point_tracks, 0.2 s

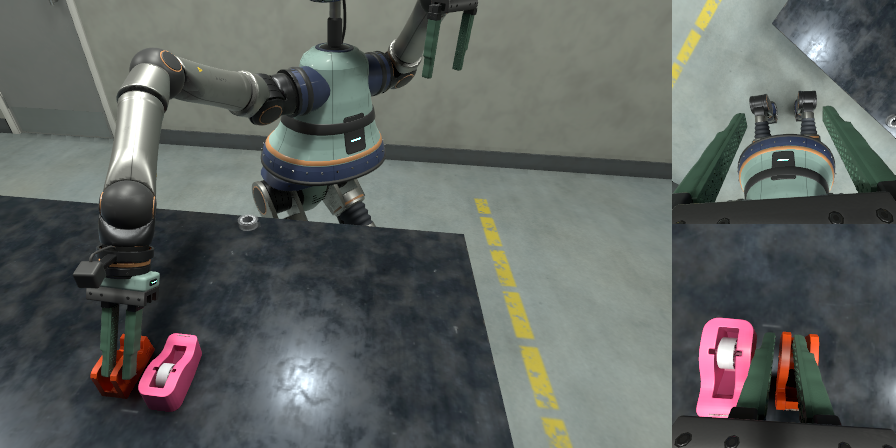R -304 201 547, -11 99 9, -99 -11 6, 18. L 206 -301 751, -2 80 60, -78 37 -51, 80. Camera 554, 2 -80 -61
0: (123.1, 283.0, 0.536)
1: (131.4, 368.5, 0.546)
2: (105.1, 364.8, 0.548)
10: (455.1, -5.7, 0.678)
11: (425.0, 70.5, 0.725)
12: (458.5, 62.1, 0.776)

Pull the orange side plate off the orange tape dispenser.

0: (123.3, 286.3, 0.537)
1: (131.5, 371.7, 0.546)
2: (105.3, 368.0, 0.549)
10: (455.2, -5.7, 0.678)
11: (425.1, 70.6, 0.725)
12: (458.6, 62.1, 0.776)
